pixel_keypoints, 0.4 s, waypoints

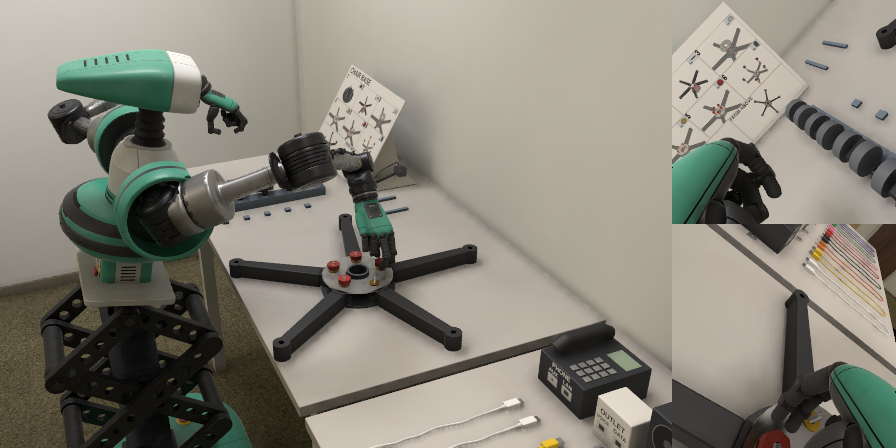R 106 78 1761, 3 88 48, 34 44 -83, 35, tips 15 22 124, 24 72 125, 7 72 125, -10 40 65, -22 39 59. L -311 -257 2185, 4 88 47, -99 9 -8, 21, tips 17 -22 107, 17 -72 108, 7 -44 75, -9 -40 66, -22 -39 60. Base. Camera 954, -3 -89 -46

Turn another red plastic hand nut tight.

R544477498533542490556546508t500499500i500499500m500500500r500501500l500500499 L387306500385366500399365500t499499500i500501500m499500500r500501500l500500499 B500500500
